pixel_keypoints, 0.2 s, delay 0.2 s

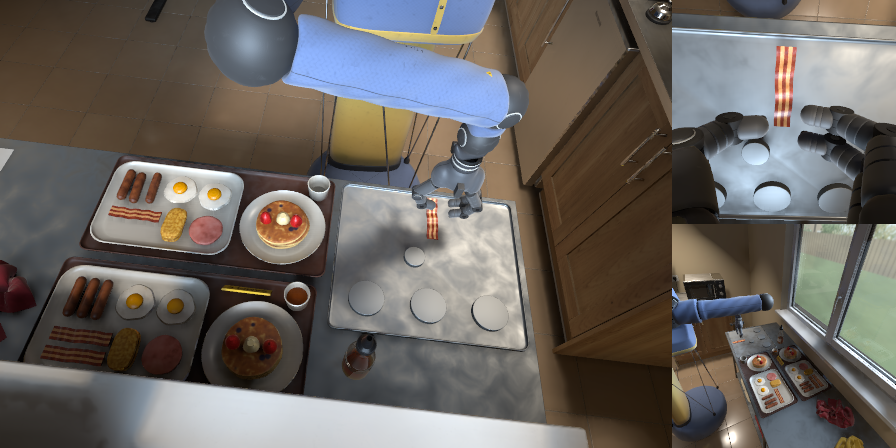R 256 -37 1034, -6 50 86, 99 13 0, 30, tips 0 -27 158, 15 26 160, -15 26 160. Base. Camera 938, 7 -50 -86

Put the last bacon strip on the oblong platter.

R612441545587480540609484541t500500500i500500500m500500500 B500500500
